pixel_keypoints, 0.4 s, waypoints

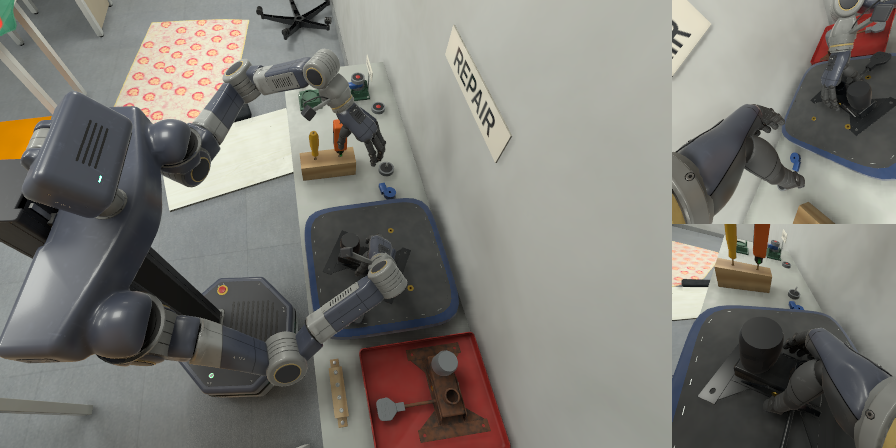R 81 94 1026, -30 35 89, 37 -82 44, 88, tips 15 -5 124, 21 98 126, 4 99 126, -12 99 122, -27 96 106. L 59 -190 962, 2 50 87, -85 -45 28, 88, tips 15 5 124, 21 -98 125, 4 -99 125, -12 -99 121, -28 -96 107. Base. Camera 1039, -2 -49 -87

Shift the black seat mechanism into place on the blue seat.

R542530510520571511531528507t500503500i500498500m500498500r500498500l500499500 L522344500503381501539407499t500501499i500500501r500500500l499497499
